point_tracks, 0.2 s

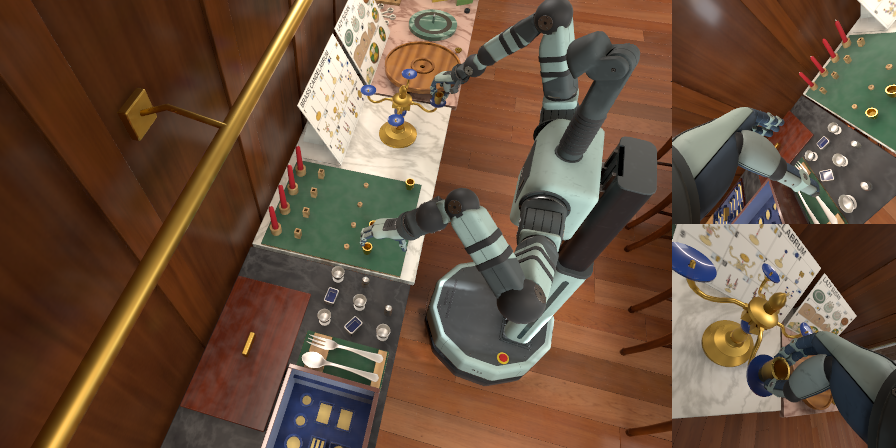R 367 -454 1651, 1 56 83, -67 -61 42, 23, tips 12 21 104, 20 57 105, 4 56 105, -8 36 47. L 122 46 1160, 2 56 83, 93 28 -21, 81, tips 13 10 103, 18 -89 104, 3 -89 105, -11 -90 102. Base. Camera 1344, -2 -56 -83
0: (444.6, 66.7, 1.552)
1: (443.0, 98.0, 1.642)
2: (433.8, 92.1, 1.660)
3: (0.012, 0.021, 0.104)
4: (0.020, 0.057, 0.105)
5: (0.004, 0.056, 0.105)
6: (-0.008, 0.036, 0.047)
10: (387.5, 213.6, 1.061)
11: (403.5, 247.3, 1.149)
12: (364.9, 235.5, 1.171)
13: (0.013, 0.010, 0.103)
14: (0.018, -0.089, 0.104)
15: (0.003, -0.089, 0.105)
16: (-0.011, -0.090, 0.102)
base: (0.000, 0.000, 0.000)

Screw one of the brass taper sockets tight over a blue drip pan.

0: (444.5, 67.2, 1.551)
1: (439.9, 97.9, 1.643)
2: (436.7, 92.8, 1.658)
3: (0.016, 0.044, 0.097)
4: (0.018, 0.045, 0.101)
5: (0.004, 0.046, 0.101)
10: (387.6, 213.4, 1.061)
11: (403.5, 247.2, 1.149)
12: (364.9, 235.4, 1.171)
